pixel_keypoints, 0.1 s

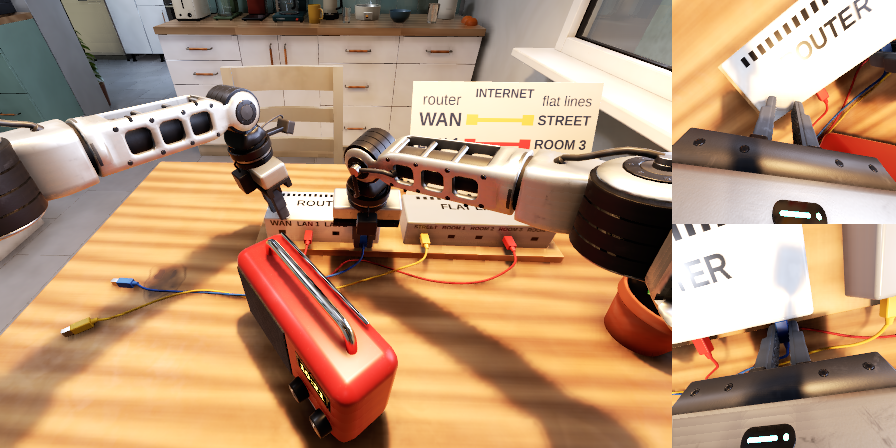R 53 32 606, 1 62 79, 100 2 -4, 14. L -112 -29 609, 19 67 71, 64 47 -61, 22. Base. Camera 1225, 0 -76 -65

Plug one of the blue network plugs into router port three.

R530456509521518508532519509 L420410516449491508437476515 B500500500
